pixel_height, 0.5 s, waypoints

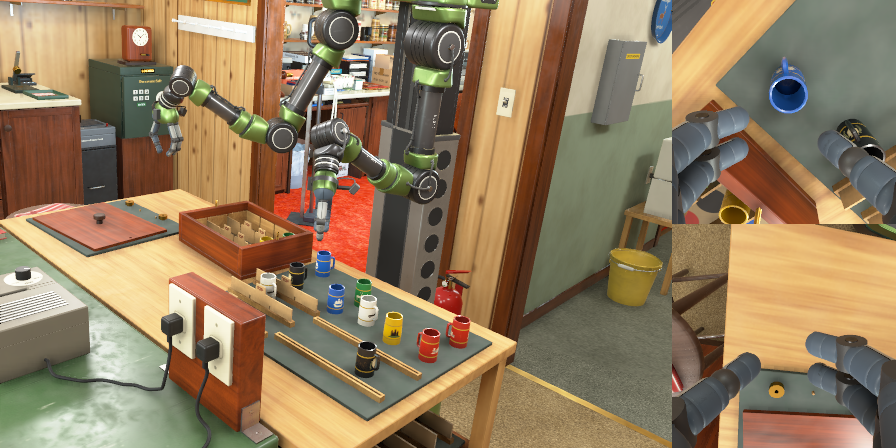R -498 507 1990, 0 100 0, 88 0 -48, 30, tips 0 -24 146, 12 23 147, -12 23 147. L 10 550 1487, -1 100 1, -4 1 -100, 45, tips 0 31 145, 12 -31 147, -12 -31 147. Base. Camera 675, 3 34 94, 100 -9 0

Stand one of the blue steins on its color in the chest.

R165149168500500500501t500500500i500500500m500500500 L325239104499498499501t500500500i500500500m500500500 B500500500
